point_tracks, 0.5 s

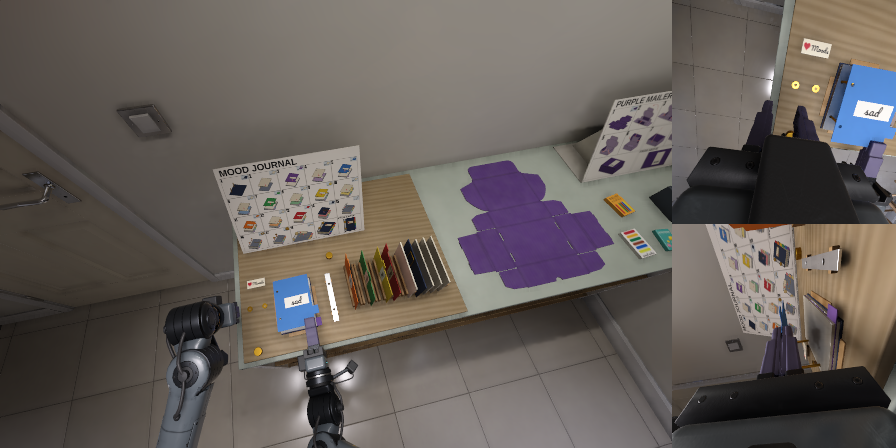R -71 273 768, -22 -82 52, 7 52 85, 0. L -279 233 717, -5 23 97, 98 -19 10, 30. Base. Head 0 62. Camera 1689, 0 -47 -88
0: (317.1, 369.3, 0.705)
1: (308.7, 320.8, 0.759)
2: (309.7, 322.4, 0.776)
10: (209.0, 317.6, 0.600)
11: (237.0, 310.9, 0.719)
12: (217.3, 315.1, 0.715)
base: (0.000, 0.000, 0.000)
head: (-0.002, 1.084)

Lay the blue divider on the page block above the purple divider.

0: (317.5, 368.5, 0.732)
1: (309.6, 321.7, 0.787)
2: (310.7, 323.2, 0.804)
10: (209.0, 317.6, 0.600)
11: (236.9, 310.9, 0.719)
12: (217.2, 315.1, 0.715)
